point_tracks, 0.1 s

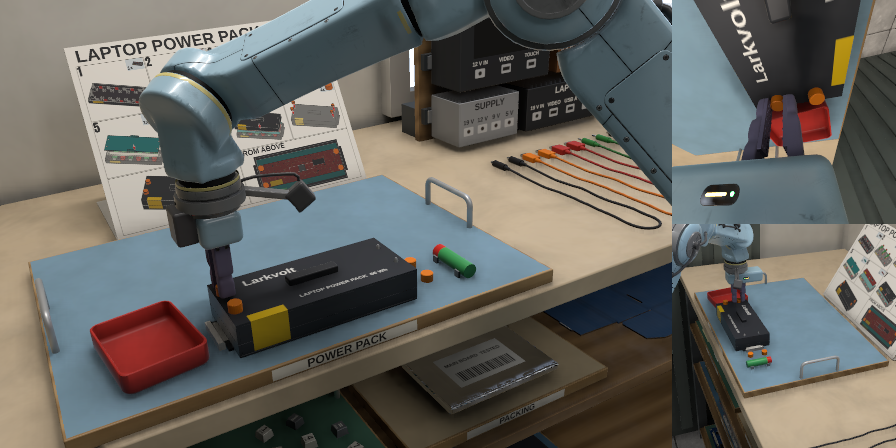R -118 62 705, 7 91 41, 45 34 -83, 14. Base. Camera 416, -6 -91 -42
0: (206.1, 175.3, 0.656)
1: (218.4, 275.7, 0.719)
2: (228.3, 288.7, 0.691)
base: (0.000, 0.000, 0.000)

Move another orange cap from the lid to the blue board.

0: (205.2, 168.6, 0.653)
1: (219.5, 272.5, 0.711)
2: (225.3, 280.1, 0.694)
